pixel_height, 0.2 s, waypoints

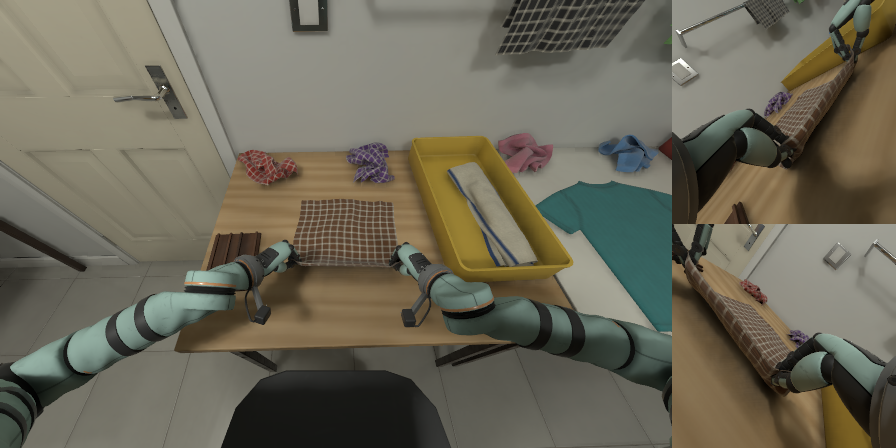R 134 505 260, -17 93 32, -25 -36 90, 0, tips 13 36 104, 18 40 105, 3 37 105. L -94 504 261, 28 93 25, -47 36 -81, 0, tips 13 -43 102, 19 -45 106, 4 -30 101. Base. Head 0 46. Camera 550, 0 80 59, 100 0 0

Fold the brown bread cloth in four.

R395242086489503501500t505534479i496476486m502489493 L294241087489489500501t504475483i496527485m501503497 B500500500
